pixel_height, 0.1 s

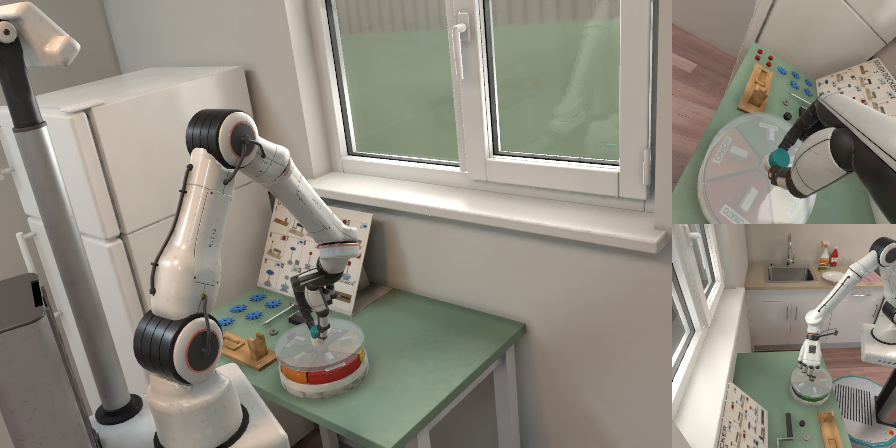R -171 829 1462, -1 100 -1, -54 0 84, 13, tips 21 42 177, 22 91 178, 9 63 90, -14 60 81, -31 59 73. Base. Camera 957, -5 36 93, 99 15 0

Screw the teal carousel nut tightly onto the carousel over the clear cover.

R316327129500522500487t503526492i504474491m500500501r500500499l501500500 B500500500
